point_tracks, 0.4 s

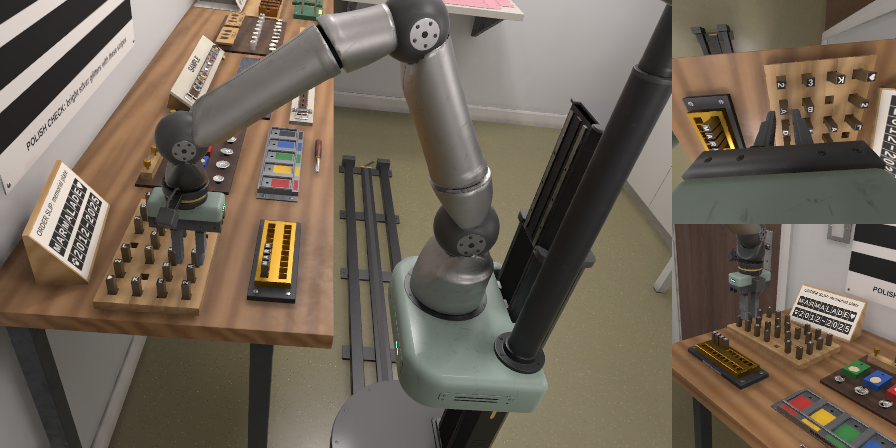R -244 54 907, -11 79 60, -99 -8 -8, 23. Base. Camera 687, 11 -79 -60
0: (185.5, 196.5, 0.834)
1: (202.2, 256.0, 0.909)
2: (176.2, 254.1, 0.905)
base: (0.000, 0.000, 0.000)

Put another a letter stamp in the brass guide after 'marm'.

0: (187.0, 209.8, 0.849)
1: (203.3, 267.3, 0.924)
2: (177.8, 265.5, 0.920)
